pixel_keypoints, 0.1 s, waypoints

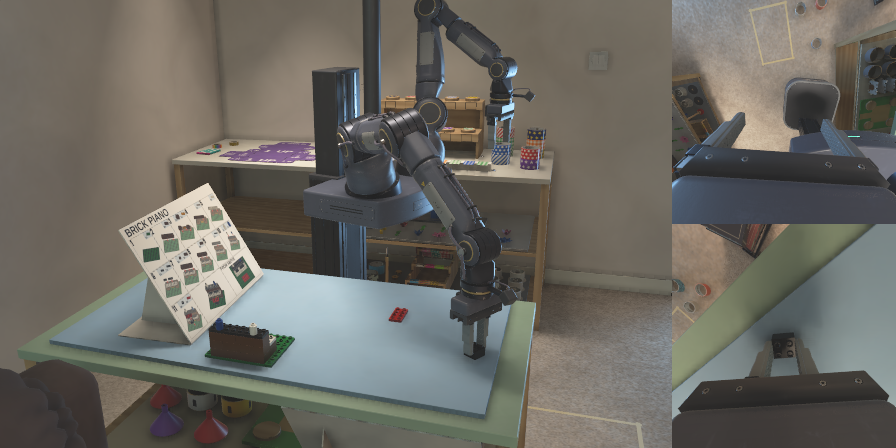R 296 259 1388, 3 95 31, -80 21 -57, 30. L 511 -258 2044, 3 95 31, -57 27 -78, 110. Base. Camera 719, -3 -95 -31

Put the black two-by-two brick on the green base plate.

R637594498642668496629676500 L663319500653381500668371500 B500500500
